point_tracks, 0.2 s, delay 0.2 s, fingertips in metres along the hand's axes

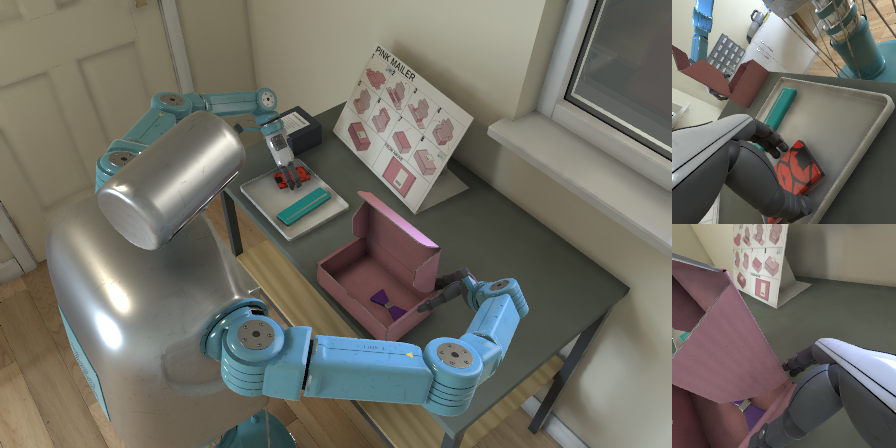R 209 161 1331, -78 35 52, 38 -40 83, 89, tips 15 -5 124, 21 98 126, 4 99 125. L -137 -134 1683, 16 61 78, -45 -66 60, 65, tips 15 -7 124, 21 -87 125, 4 -87 125. Base. Camera 1173, 0 -67 -74
0: (476.4, 278.7, 1.269)
1: (421.8, 307.5, 1.286)
2: (433.8, 282.9, 1.377)
3 thumb: (0.015, -0.005, 0.124)
4 index: (0.021, 0.098, 0.126)
5 middle: (0.004, 0.099, 0.125)
10: (276.8, 145.7, 1.589)
11: (280.8, 166.6, 1.709)
12: (292.9, 185.0, 1.657)
13 thumb: (0.015, -0.007, 0.124)
14 index: (0.021, -0.087, 0.125)
15 middle: (0.004, -0.087, 0.125)
base: (0.000, 0.000, 0.000)

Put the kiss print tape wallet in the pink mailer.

3 thumb: (0.015, -0.005, 0.125)
4 index: (0.021, 0.101, 0.125)
5 middle: (0.004, 0.100, 0.125)
10: (276.8, 145.8, 1.589)
11: (281.4, 167.6, 1.706)
12: (292.1, 183.9, 1.660)
13 thumb: (0.015, -0.012, 0.124)
14 index: (0.021, -0.081, 0.125)
15 middle: (0.004, -0.082, 0.125)
